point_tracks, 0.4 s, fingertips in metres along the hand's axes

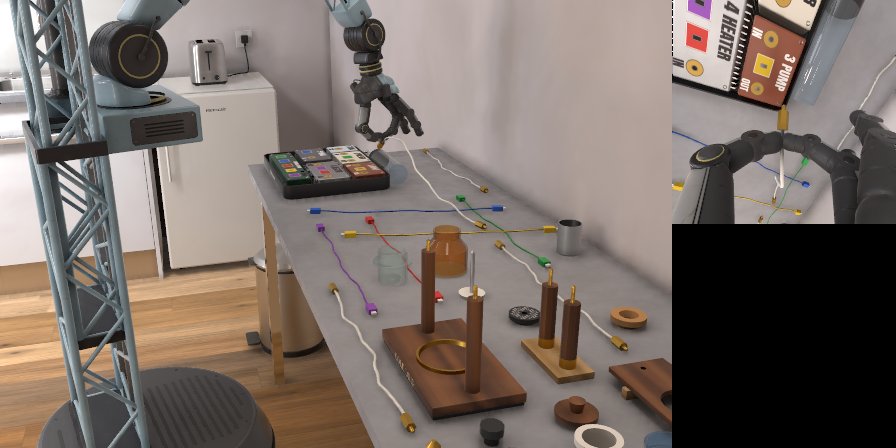R 129 -230 1995, 20 92 34, 84 -35 42, 0, tips 0 -12 159, 30 95 176, 0 6 161, -30 95 177. Base. Camera 599, -3 -94 -33
0: (374.7, 94.1, 1.954)
1: (380.0, 138.7, 1.991)
2: (386.0, 136.5, 2.000)
3 thumb: (0.000, -0.012, 0.159)
4 index: (0.030, 0.095, 0.176)
5 middle: (0.000, 0.006, 0.161)
6 ring: (-0.030, 0.095, 0.177)
base: (0.000, 0.000, 0.000)

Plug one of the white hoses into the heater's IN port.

0: (355.4, 91.4, 1.955)
1: (364.8, 136.3, 1.970)
2: (371.3, 134.2, 1.977)
3 thumb: (0.000, -0.004, 0.153)
4 index: (0.030, 0.094, 0.177)
5 middle: (0.000, -0.007, 0.153)
